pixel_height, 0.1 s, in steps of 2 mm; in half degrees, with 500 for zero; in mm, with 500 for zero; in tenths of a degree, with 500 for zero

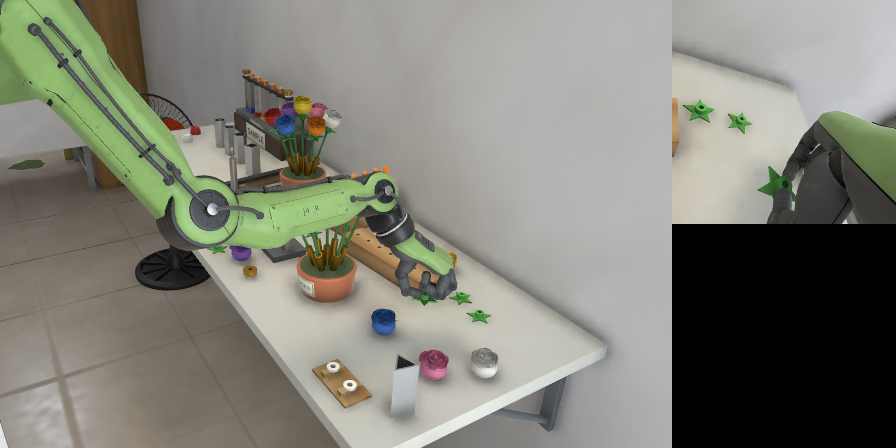R 165 572 852, -1 100 -4, 99 1 -12, 3, tips 18 33 106, 18 58 108, 6 45 63, -10 42 56. Base. Camera 1492, 1 45 89, 100 -2 0

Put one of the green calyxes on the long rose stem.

R407267484496492502497t501505498i501494497m500500500r500500500 B500500500
